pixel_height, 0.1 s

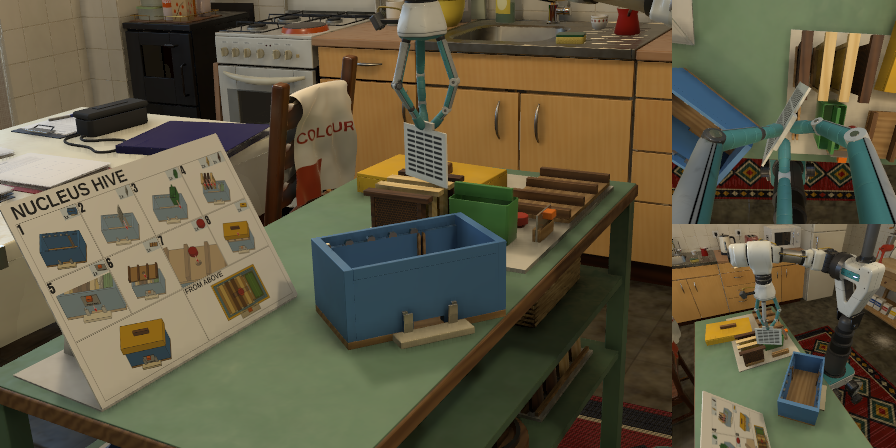R 132 378 1552, 1 100 -1, 86 -1 51, 10, tips 0 -7 200, 12 7 200, -11 7 200. Base. Camera 631, -2 34 94, 100 5 0

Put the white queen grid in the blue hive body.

R408123250501519501490t500510496i498493498m503493498 B500500500
